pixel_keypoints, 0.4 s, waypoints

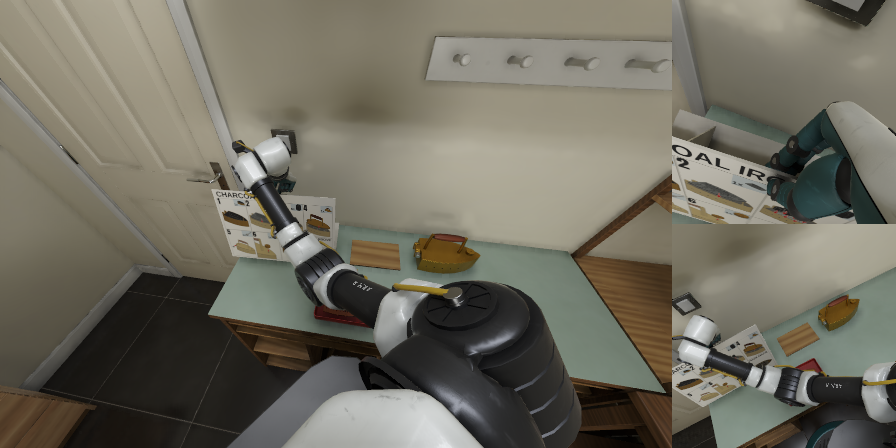R -207 -92 744, -34 72 61, 22 -58 79, 0, tips 14 36 124, 24 48 125, 6 50 125, -10 41 57, -21 41 52. Base. Camera 761, 0 -70 -72

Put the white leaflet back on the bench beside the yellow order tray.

R440399451432452449435446461t503520492i497493497m499491495r500502499l500501499 B500500500
